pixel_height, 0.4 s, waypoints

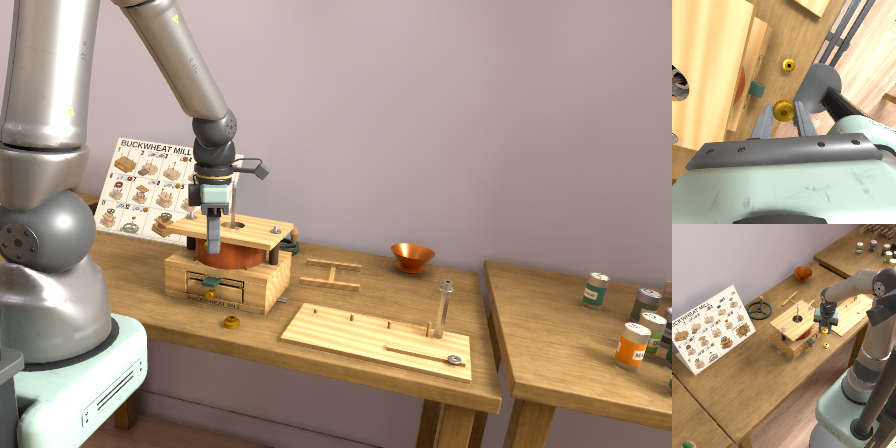R -202 329 859, 1 100 -1, 29 -1 -96, 30. Base. Camera 499, 3 30 95, 99 -10 0

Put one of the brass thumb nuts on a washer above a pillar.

R197198222500446501471
